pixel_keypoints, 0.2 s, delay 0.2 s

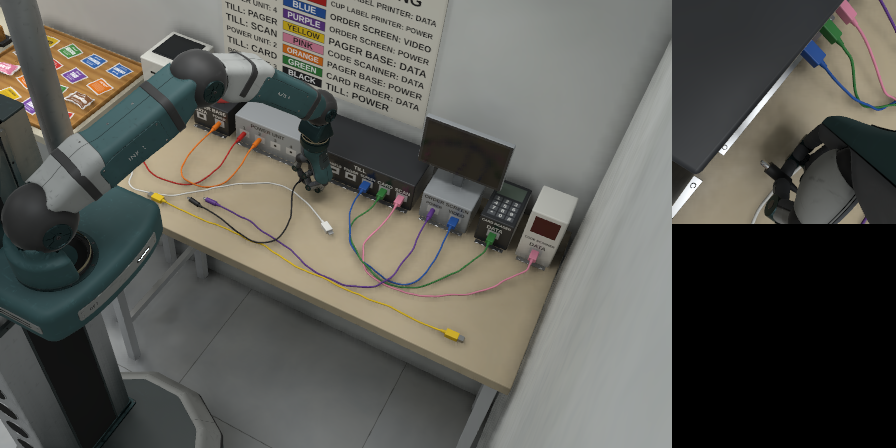R -87 -104 1651, -61 30 73, 59 79 17, 0, tips 18 37 105, 18 57 107, 7 44 63. Base. Camera 2039, 6 -67 -74

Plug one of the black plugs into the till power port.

R496401507463423506469436507t502517490i504483488m500500500 B500500500
